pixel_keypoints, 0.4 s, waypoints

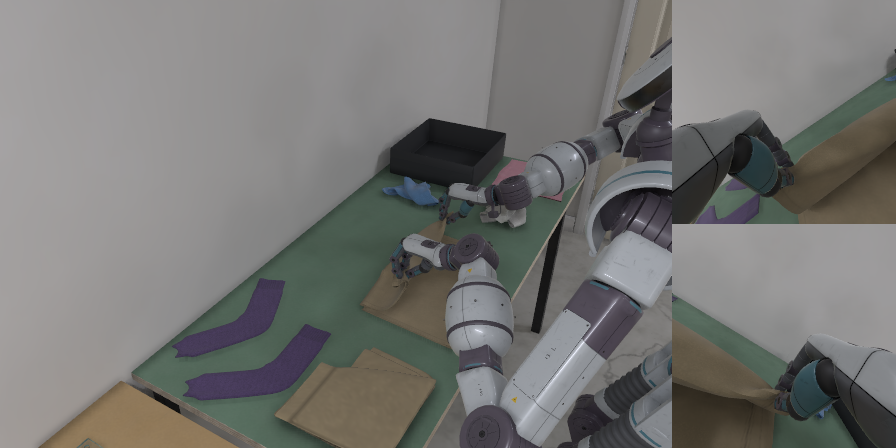R 353 -26 1908, -35 61 72, -71 -67 22, 0, tips 22 44 154, 30 64 155, 8 64 155. L 181 124 1584, -35 61 71, 71 67 -22, 0, tips 23 -44 154, 30 -62 155, 5 -56 152. Base. Camera 1905, -2 -85 -52

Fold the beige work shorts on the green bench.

R630456500612494500608488500t504539482i499473487m500488493 L592540500573581501567574501t503462484i498525488m502506496 B500500500
